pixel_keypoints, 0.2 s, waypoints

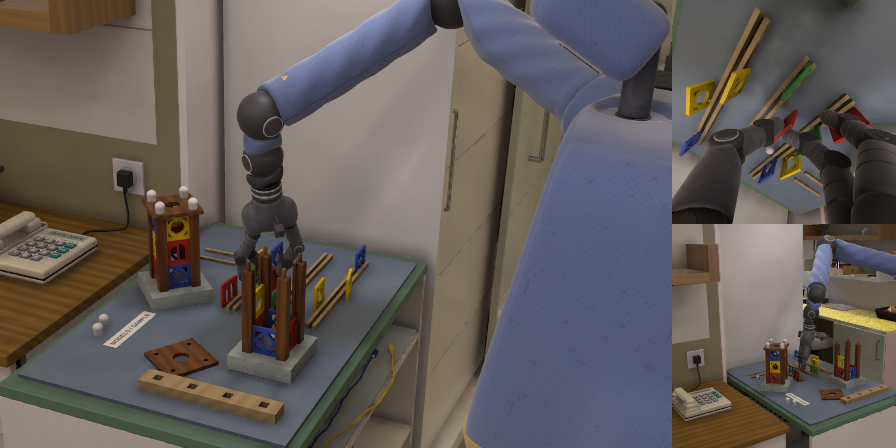R -124 91 1915, 6 82 56, -96 19 -19, 21, tips 0 -11 178, 15 57 178, -15 9 176. Base. Camera 930, 4 -92 -39

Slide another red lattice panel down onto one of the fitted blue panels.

R434435474446509475432513476t500502499i500500500m500496498 B500500499
